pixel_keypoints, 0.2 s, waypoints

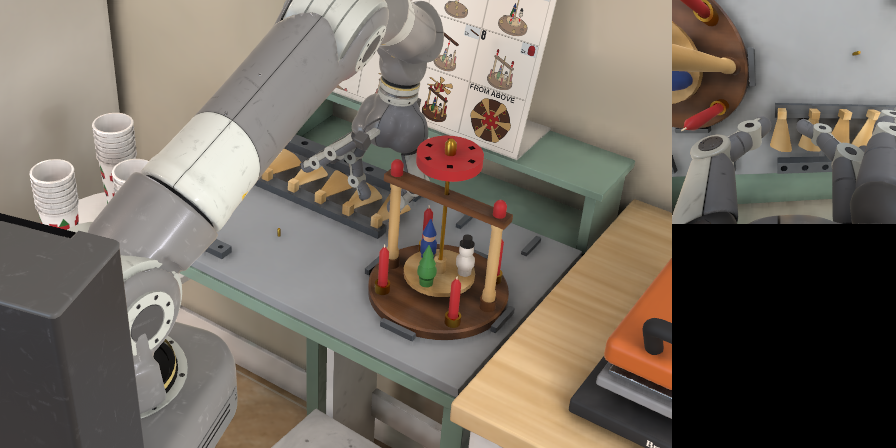R 69 -46 1762, -13 82 56, -80 -42 43, 34, tips 0 -30 175, 30 123 159, 0 28 178, -30 116 164. Camera 1095, 2 -81 -59

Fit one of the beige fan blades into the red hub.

R554364503558473502528450503t500500500i500502498m500499500r500505496
